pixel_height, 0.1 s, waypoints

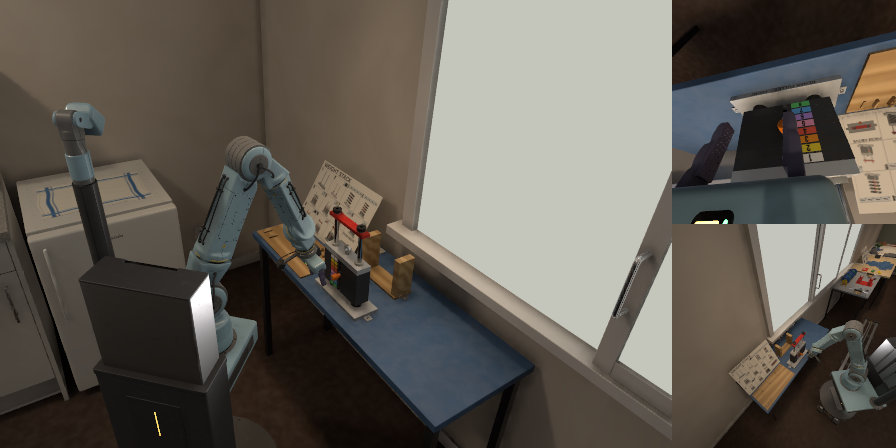R -47 960 1321, 23 96 15, -55 0 84, 60. Base. Camera 1108, 2 50 86, 100 -3 0

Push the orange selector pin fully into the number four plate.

R310270155498500503500 B500500500
